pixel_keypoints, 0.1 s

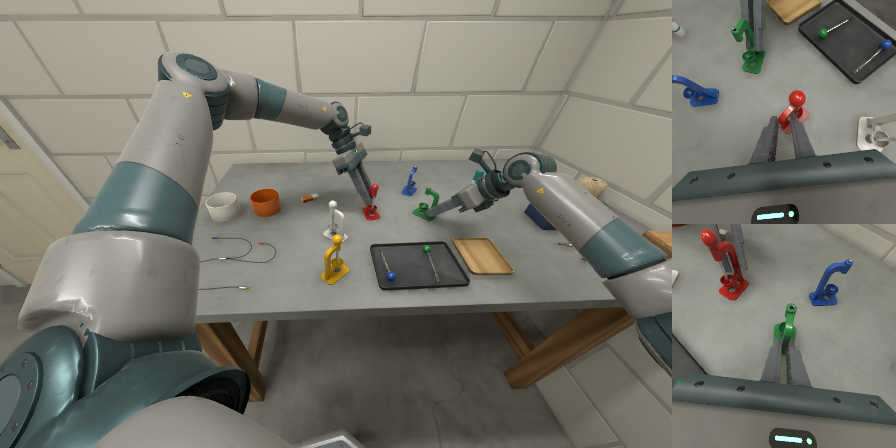R 302 -39 697, -40 28 87, 78 -39 49, 9. L 107 -84 721, 45 81 36, -45 56 -70, 22. Camera 1285, 0 -78 -63

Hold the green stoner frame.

R631457500594481503597477496 L516409500
